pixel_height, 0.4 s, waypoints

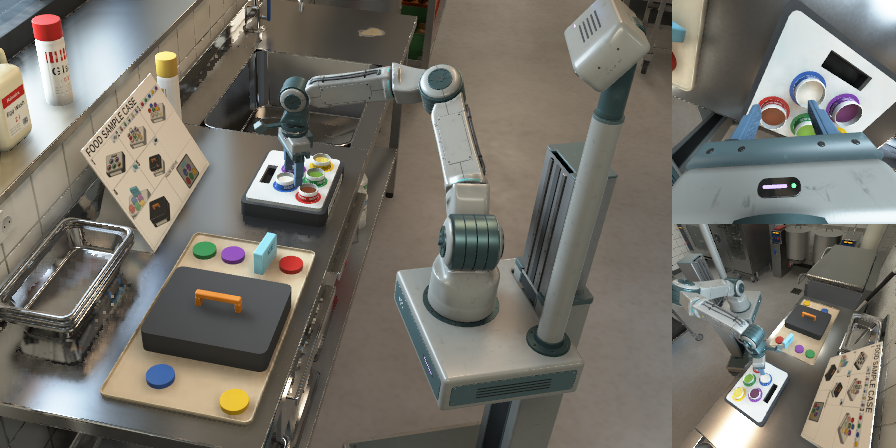R -63 1103 1746, -1 100 1, -36 -2 93, 67. Base. Camera 1217, 2 58 81, 100 -4 0

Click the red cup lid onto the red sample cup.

R291216091499504499500 B500500500
